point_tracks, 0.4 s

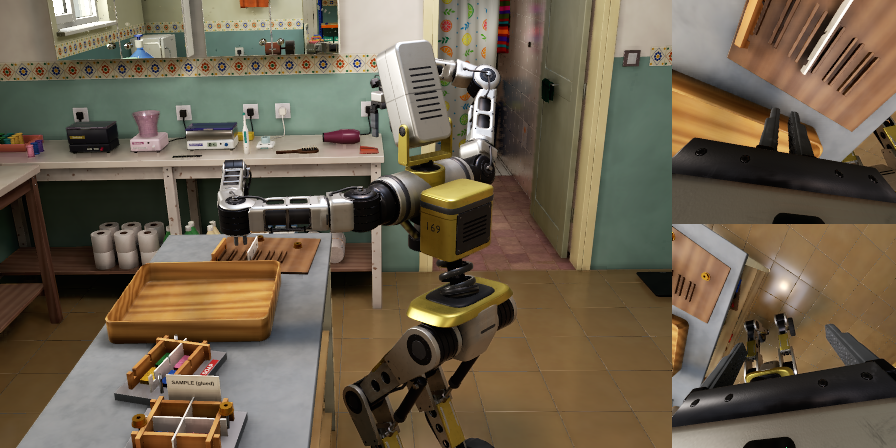R 164 -290 2091, 3 94 35, 75 -25 61, 110. L -275 47 1959, 3 94 34, 98 -10 17, 14. Base. Camera 831, -3 -94 -35
0: (388.3, 89.5, 2.049)
1: (373.2, 132.3, 2.051)
2: (402.8, 125.2, 2.131)
10: (236.2, 199.9, 1.918)
11: (245.4, 238.8, 1.962)
12: (233.7, 240.0, 1.956)
base: (0.000, 0.000, 0.000)

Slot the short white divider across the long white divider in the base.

0: (388.3, 89.6, 2.049)
1: (373.2, 132.3, 2.051)
2: (402.9, 125.3, 2.131)
10: (244.5, 190.0, 2.009)
11: (253.0, 227.8, 2.050)
12: (241.9, 228.1, 2.051)
